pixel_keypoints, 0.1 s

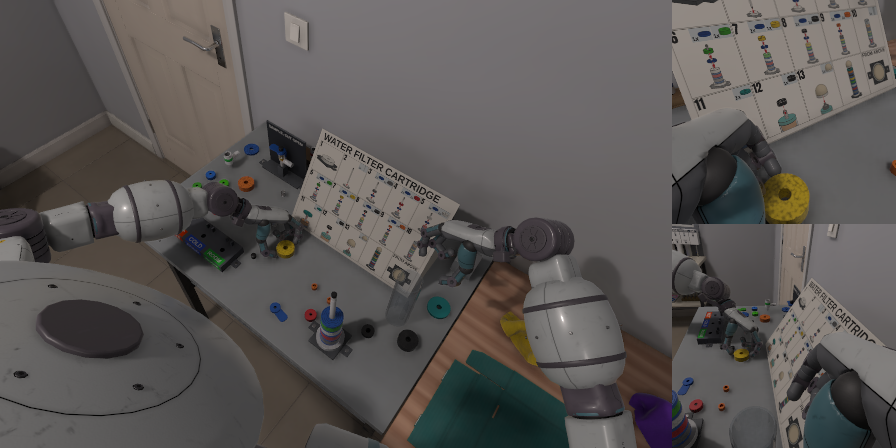R 220 97 957, -44 68 58, -45 -73 51, 38, tips 22 18 143, 22 98 144, 9 54 93. L -152 71 1245, 24 83 50, -80 46 -39, 36, tips 23 -19 142, 23 -97 143, 9 -55 92. Base. Camera 1063, 4 -59 -81

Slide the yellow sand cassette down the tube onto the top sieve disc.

R627509500601574502589549498t500500500i500500500m500500500 L437487503442543505455532502t501495491i501504492m500500500 B500500500
